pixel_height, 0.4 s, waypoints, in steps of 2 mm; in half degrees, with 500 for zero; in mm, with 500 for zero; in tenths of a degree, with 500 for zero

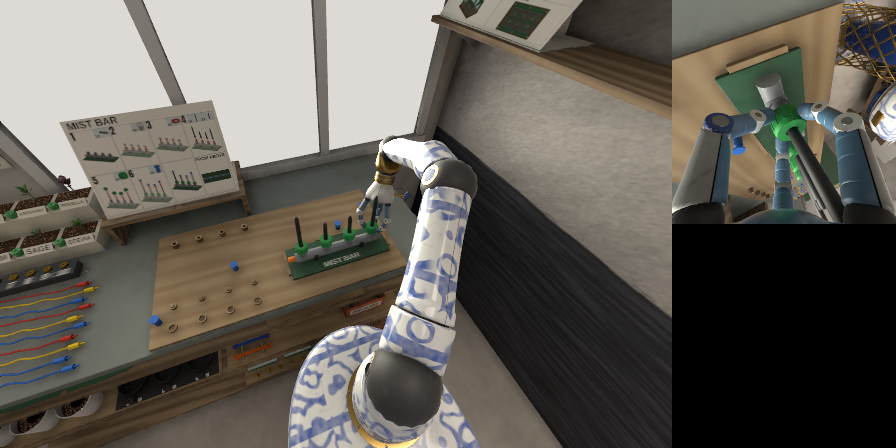R 121 663 576, -17 90 -40, -38 -43 -82, 32, tips 0 -20 144, 23 13 147, -23 11 145. Base. Camera 1514, 0 75 66, 100 0 0

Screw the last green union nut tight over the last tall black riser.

R373226425500602501485t500513494i472486484m525488486 B500500500
